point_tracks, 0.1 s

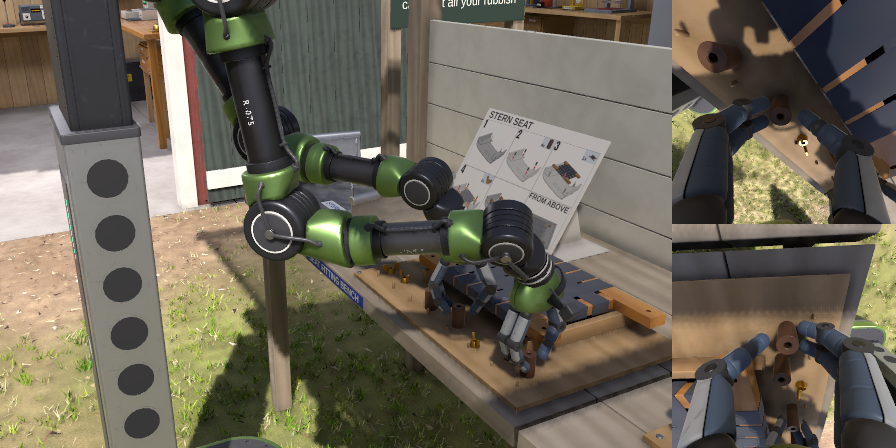R 311 209 1107, 2 93 36, -88 19 -44, 31, tips 0 -25 146, 12 23 146, -12 23 146. L 226 146 1257, 2 93 36, 94 10 -32, 32, tips 0 25 145, 12 -24 147, -12 -24 147. Base. Camera 1401, -2 -93 -36
0: (536.9, 286.4, 1.063)
1: (542.3, 350.0, 1.118)
2: (518.0, 358.6, 1.096)
3: (0.000, -0.025, 0.146)
4: (0.012, 0.023, 0.146)
5: (-0.012, 0.023, 0.146)
10: (463.3, 242.4, 1.214)
11: (474.3, 305.8, 1.249)
12: (445.8, 301.7, 1.265)
13: (0.000, 0.025, 0.145)
14: (0.012, -0.024, 0.147)
15: (-0.012, -0.024, 0.147)
base: (0.000, 0.000, 0.000)

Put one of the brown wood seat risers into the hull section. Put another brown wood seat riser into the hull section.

0: (536.6, 286.7, 1.064)
1: (542.1, 350.2, 1.118)
2: (517.8, 358.8, 1.096)
4: (0.012, 0.024, 0.147)
5: (-0.012, 0.024, 0.147)
10: (462.9, 246.1, 1.217)
11: (474.2, 309.3, 1.252)
12: (445.4, 305.2, 1.268)
